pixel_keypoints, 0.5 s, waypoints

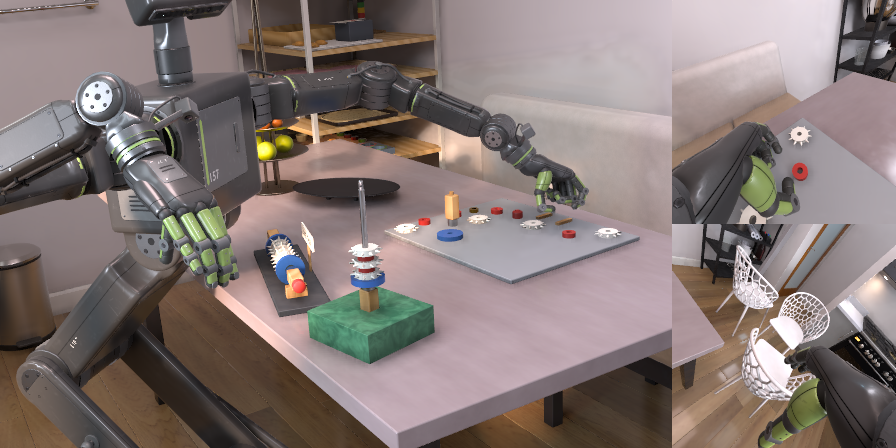R -171 48 1013, 8 95 30, 76 14 -64, 96, tips 15 -12 123, 21 106 124, 4 106 125, -13 107 122, -28 104 102. L 486 -24 1764, 17 98 -12, -97 14 -20, 23, tips 16 -21 107, 17 -73 108, 6 -43 75, -10 -40 66, -21 -39 59. Base. Camera 604, -8 -95 -30

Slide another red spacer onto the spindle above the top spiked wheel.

R347415500 L719431495t500500499i500500500m500500500r500500500l500500499 B500500500
